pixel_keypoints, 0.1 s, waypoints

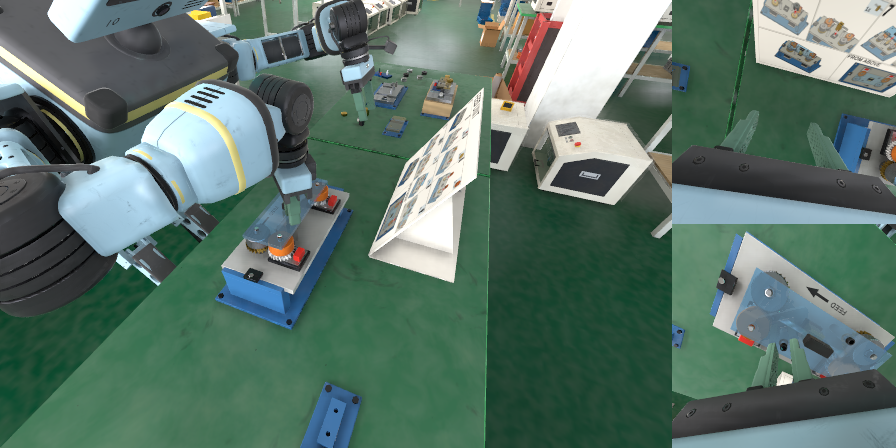R -82 -19 567, -2 72 70, -39 -65 65, 18. L 84 -307 809, 27 77 58, -35 64 -68, 68. Base. Camera 533, 2 -72 -69

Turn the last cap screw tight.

R450402501458489511454479490 L520258498525339499534320499 B500500500
